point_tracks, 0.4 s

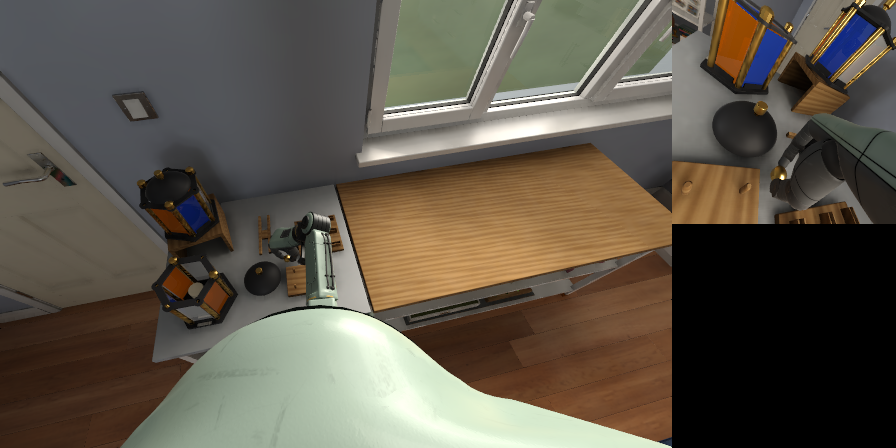R -182 120 1003, 0 57 82, -95 -25 17, 9, tips 20 35 148, 21 75 150, 8 53 84, -13 49 75. Base. Camera 1667, 0 -57 -82
0: (280.0, 238.7, 0.905)
1: (289.1, 256.9, 1.001)
2: (281.7, 254.8, 1.006)
3: (0.020, 0.035, 0.148)
4: (0.021, 0.075, 0.150)
5: (0.008, 0.053, 0.084)
6: (-0.013, 0.049, 0.075)
base: (0.000, 0.000, 0.000)

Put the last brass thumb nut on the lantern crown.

0: (259.5, 237.9, 0.831)
1: (270.2, 257.3, 0.928)
2: (264.8, 255.7, 0.931)
3: (0.020, 0.042, 0.147)
4: (0.022, 0.068, 0.148)
5: (0.008, 0.053, 0.079)
6: (-0.013, 0.050, 0.071)
